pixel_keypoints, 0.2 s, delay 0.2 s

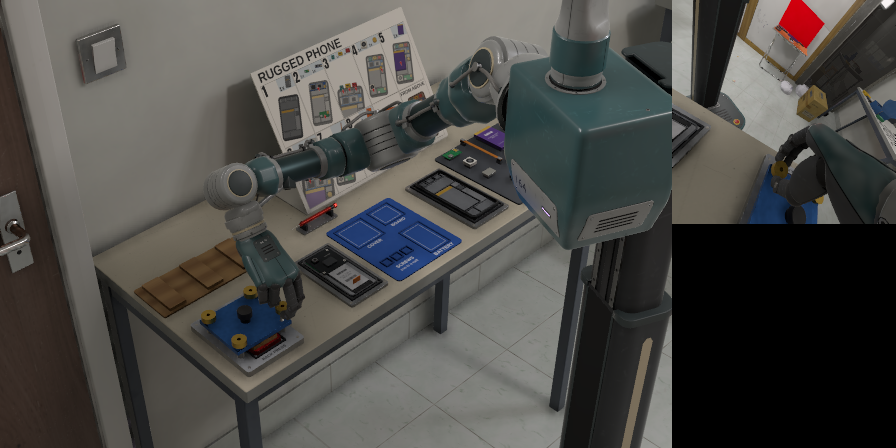R -91 137 1723, 3 80 60, 63 45 -63, 18, tips 15 29 124, 24 63 125, 6 63 125, -10 42 56, -22 42 51. Base. Camera 1205, -2 -80 -60

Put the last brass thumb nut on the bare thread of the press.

R442543503442619500451630506t501511497i499495499m500495498r500500500l501499500 B500500500
